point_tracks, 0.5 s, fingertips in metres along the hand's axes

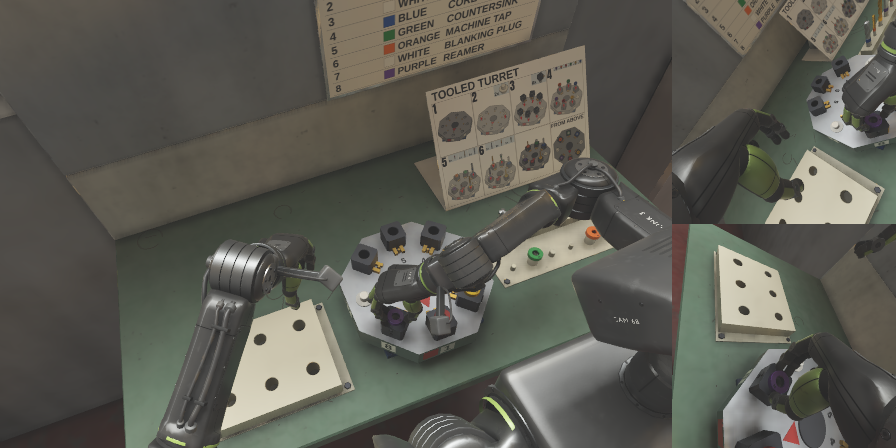R 114 173 885, 10 62 78, -95 -18 26, 29, tips 14 24 124, 24 68 125, 6 68 125, -10 43 56, -22 42 51. L -59 97 769, 10 62 78, -18 78 -60, 58, tips 15 -10 125, 24 -83 126, 6 -83 125, -10 -40 66, -21 -40 59. Base. Camera 929, -10 -62 -78
0: (395.0, 281.1, 0.791)
1: (407.6, 317.1, 0.878)
2: (382.3, 311.2, 0.891)
3 thumb: (0.014, 0.024, 0.124)
4 index: (0.024, 0.068, 0.125)
5 middle: (0.006, 0.068, 0.125)
6 ring: (-0.010, 0.043, 0.056)
7 little: (-0.022, 0.042, 0.051)
10: (286.2, 238.7, 0.676)
11: (293.5, 302.8, 0.746)
12: (304.4, 262.3, 0.793)
13 thumb: (0.015, -0.010, 0.125)
14 index: (0.024, -0.083, 0.126)
15 middle: (0.006, -0.083, 0.125)
16 ring: (-0.010, -0.040, 0.066)
17 little: (-0.021, -0.040, 0.059)
base: (0.000, 0.000, 0.000)

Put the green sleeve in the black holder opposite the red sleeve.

0: (402.2, 265.3, 0.766)
1: (418.8, 305.0, 0.851)
2: (384.2, 297.1, 0.868)
3 thumb: (0.014, 0.017, 0.124)
4 index: (0.024, 0.077, 0.125)
5 middle: (0.006, 0.076, 0.125)
6 ring: (-0.010, 0.040, 0.064)
7 little: (-0.021, 0.039, 0.058)
10: (286.2, 238.7, 0.676)
11: (293.5, 302.9, 0.746)
12: (304.3, 262.4, 0.793)
14 index: (0.024, -0.084, 0.126)
15 middle: (0.006, -0.084, 0.125)
17 little: (-0.022, -0.040, 0.058)
